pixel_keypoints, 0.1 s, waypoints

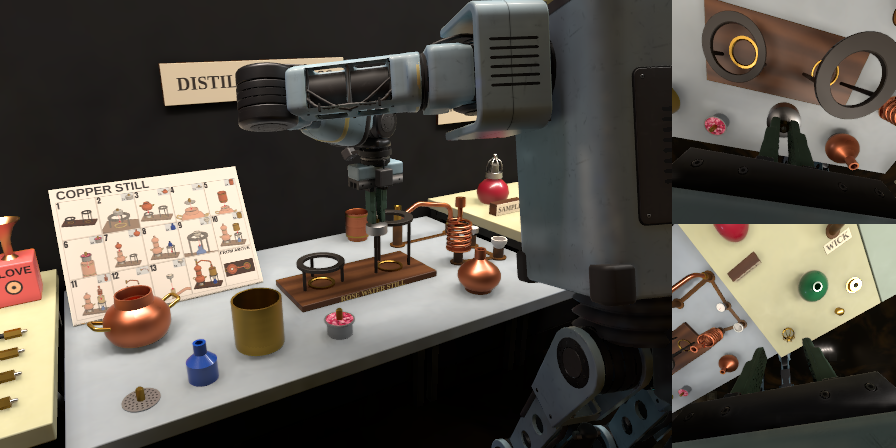R 615 -303 1268, 4 95 31, 99 -7 12, 50. L 89 -16 1111, 5 95 31, 89 -18 43, 12. Base. Camera 1257, -4 -95 -31

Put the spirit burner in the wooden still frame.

R746245500728320500754319500 L506425516511502513504504518
